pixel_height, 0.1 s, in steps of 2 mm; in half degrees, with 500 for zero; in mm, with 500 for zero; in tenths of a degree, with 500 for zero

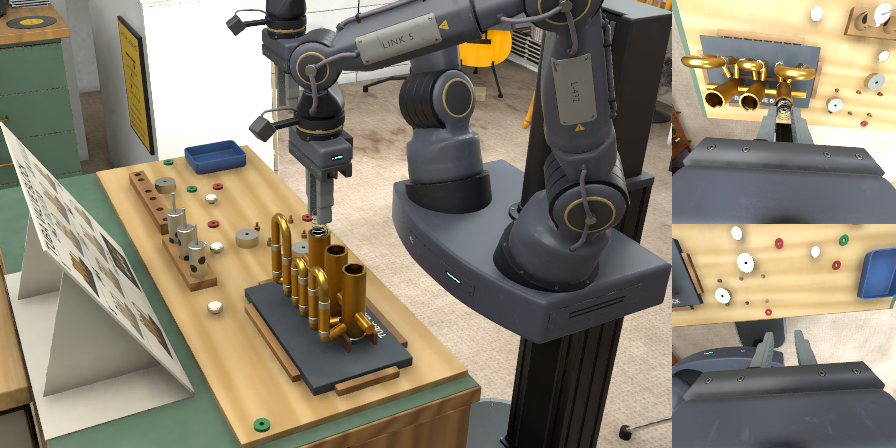R -81 499 1349, 0 100 0, -44 0 90, 30. L -20 546 1032, 0 100 0, -44 0 90, 21. Base. Camera 1583, 0 48 88, 100 -1 0

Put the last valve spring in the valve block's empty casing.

R287101542 L319212517500500500498
